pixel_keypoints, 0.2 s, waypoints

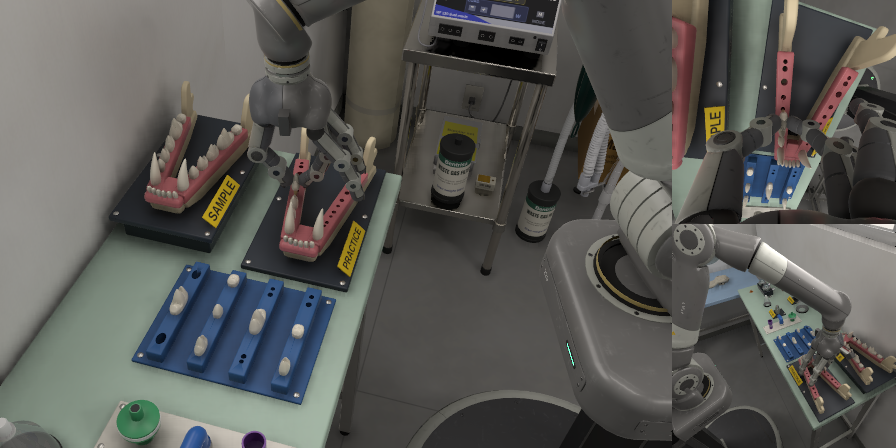R -61 -75 1013, 2 71 70, 100 4 -7, 5, tips 0 -15 176, 30 94 176, 0 13 178, -30 95 176. Base. Camera 746, 5 -72 -70

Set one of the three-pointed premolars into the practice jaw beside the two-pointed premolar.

R454331504452428503465429504t500510496i500500500m500487495r500500500 B500500500
